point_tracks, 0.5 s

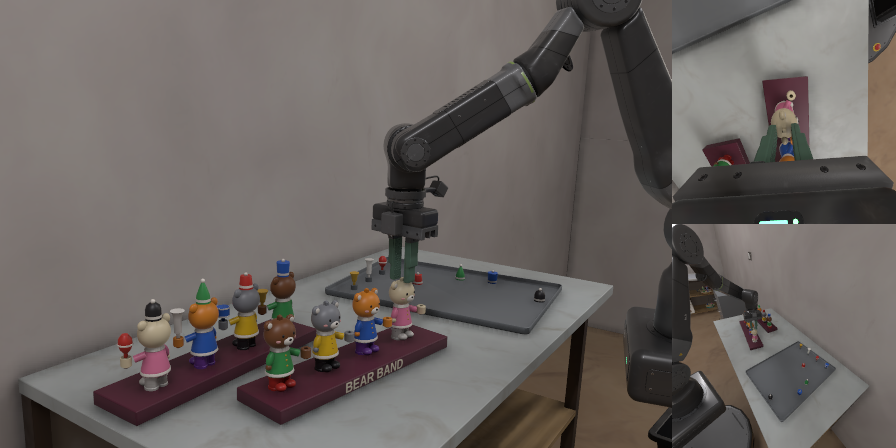R 117 88 1126, -2 98 21, 72 16 -68, 20. Base. Camera 458, 2 -98 -21
0: (404.0, 205.7, 1.101)
1: (392.5, 270.4, 1.140)
2: (410.3, 275.2, 1.112)
base: (0.000, 0.000, 0.000)

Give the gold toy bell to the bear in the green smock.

0: (396.6, 191.1, 1.141)
1: (382.2, 253.7, 1.182)
2: (406.5, 258.7, 1.150)
